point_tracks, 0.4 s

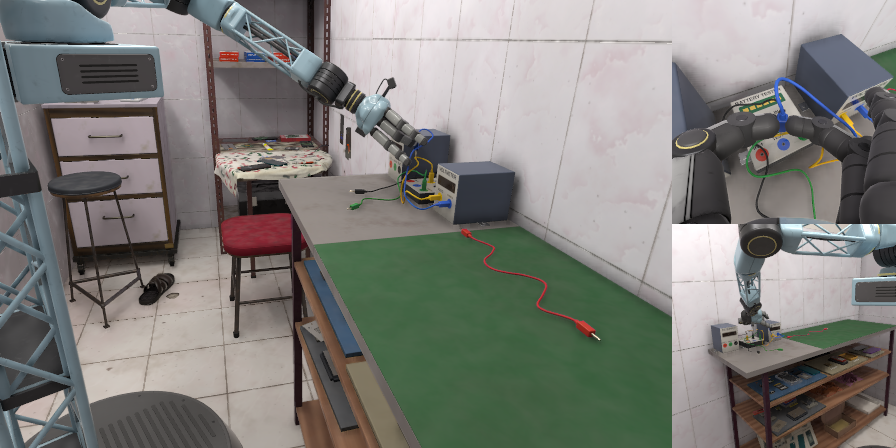R 209 -214 1210, 83 56 0, -23 34 -91, 5, tips 0 -17 158, 30 95 177, 0 11 161, -30 105 172. Camera 1242, 2 -93 -37
0: (376.8, 115.8, 1.210)
1: (415.2, 140.5, 1.221)
2: (414.5, 142.2, 1.199)
3: (0.000, -0.017, 0.158)
4: (0.030, 0.095, 0.177)
5: (0.000, 0.011, 0.161)
6: (-0.030, 0.105, 0.172)

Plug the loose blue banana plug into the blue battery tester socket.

0: (361.0, 131.4, 1.230)
1: (399.0, 155.5, 1.238)
2: (398.2, 157.1, 1.220)
3: (0.000, -0.010, 0.155)
4: (0.030, 0.096, 0.176)
5: (0.000, 0.000, 0.155)
6: (-0.030, 0.107, 0.171)
